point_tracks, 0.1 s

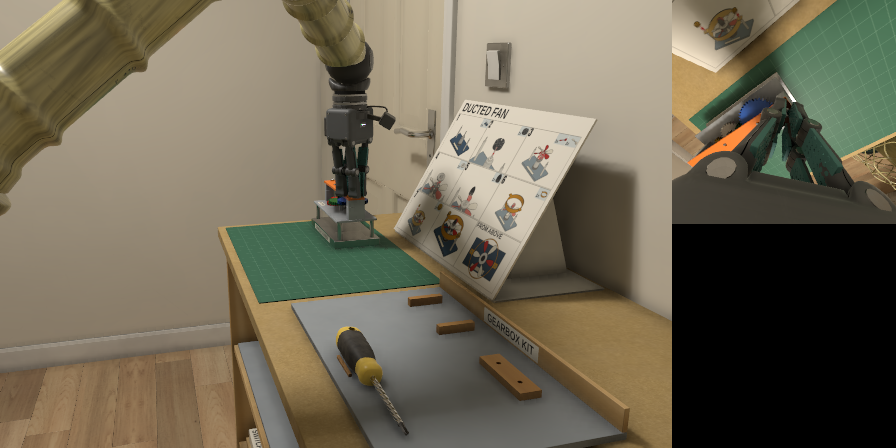R 28 -69 1229, 2 97 25, -59 21 -78, 8. Base. Camera 360, -1 -97 -25
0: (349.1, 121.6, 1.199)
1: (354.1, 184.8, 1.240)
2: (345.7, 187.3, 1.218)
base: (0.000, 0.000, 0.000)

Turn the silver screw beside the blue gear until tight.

0: (349.3, 121.7, 1.199)
1: (353.0, 185.2, 1.237)
2: (346.9, 187.0, 1.221)
